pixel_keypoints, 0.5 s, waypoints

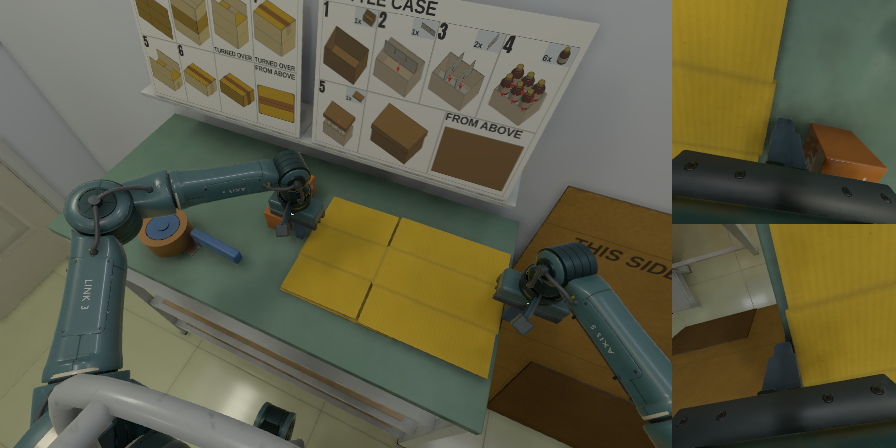R 347 182 679, 1 58 82, -90 -35 26, 0. L -83 21 802, 0 57 82, -91 -34 25, 0. Base. Camera 679, -1 -57 -82

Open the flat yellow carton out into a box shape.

R697594503676636501663627504 L462464495463511496471515496 B500500500
